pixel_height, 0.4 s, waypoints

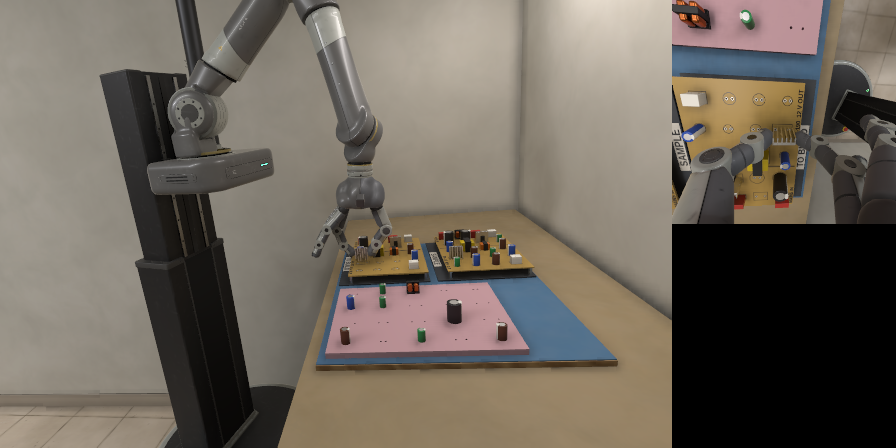R 31 306 890, -7 100 1, -99 -7 11, 26, tips 0 -26 176, 30 105 171, 0 23 178, -30 105 171. Base. Camera 381, -3 26 97, 100 10 0

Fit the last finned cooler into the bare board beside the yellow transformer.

R360249070500500500485t500503499i500500500m500494498r500500500 B501500499
